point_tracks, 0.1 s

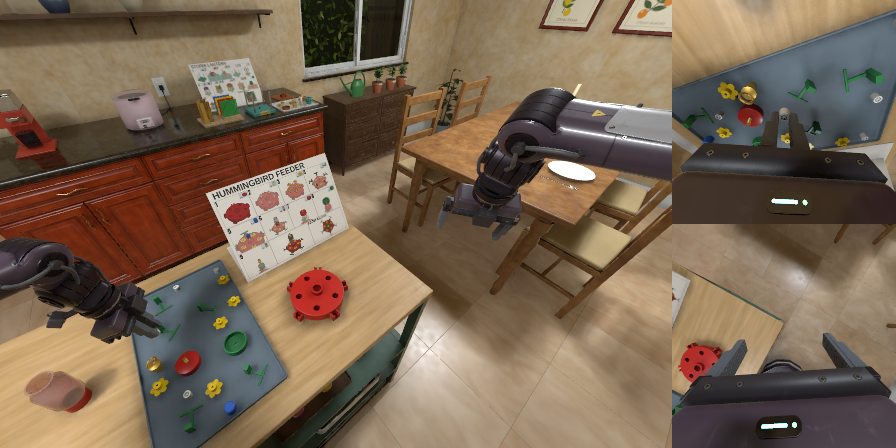R 305 10 586, 9 53 84, 95 22 -24, 110. L -438 251 608, 24 68 69, -27 -64 72, 14. Base. Camera 680, 0 -75 -66
0: (488.7, 195.0, 0.485)
1: (437.5, 221.4, 0.602)
2: (497.7, 233.7, 0.571)
10: (109.4, 305.0, 0.524)
11: (153.9, 321.2, 0.620)
12: (150.4, 334.5, 0.596)
base: (0.000, 0.000, 0.000)

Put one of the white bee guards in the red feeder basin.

0: (488.4, 194.9, 0.486)
1: (437.3, 221.3, 0.603)
2: (497.4, 233.6, 0.572)
10: (142.7, 293.7, 0.542)
11: (180.9, 311.6, 0.637)
12: (178.6, 323.5, 0.614)
